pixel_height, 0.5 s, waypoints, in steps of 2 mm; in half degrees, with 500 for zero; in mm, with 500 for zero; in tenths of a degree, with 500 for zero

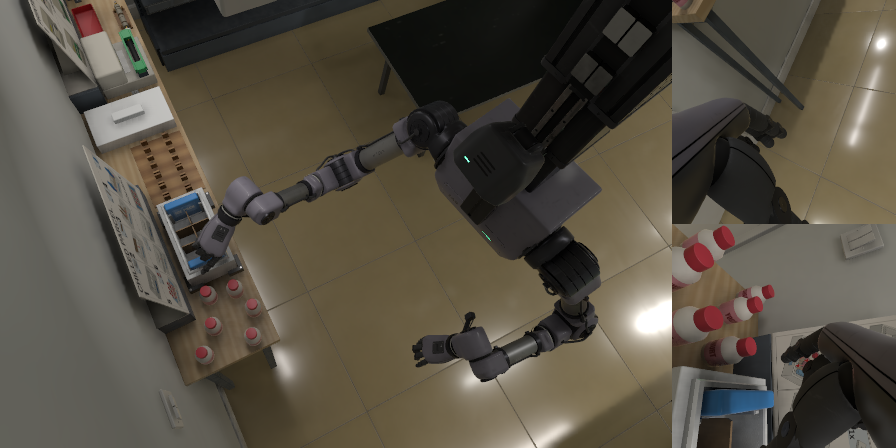R -263 1348 448, -55 83 2, -17 -9 -98, 72, tips 15 -12 123, 26 105 125, 5 44 74, -11 40 66, -27 37 59. L 411 1497 209, 33 94 -7, 94 -33 -11, 96, tips 15 12 123, 26 -105 124, 5 -106 125, -16 -106 122, -40 -102 103. Base. Camera 2369, 7 93 37, 100 -7 0

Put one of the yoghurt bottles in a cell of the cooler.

R205249511500500500501t500500500i500500500m500500501r500500500l500500500 L437348436500500500500t500500500i500500500m500500500 B542613459
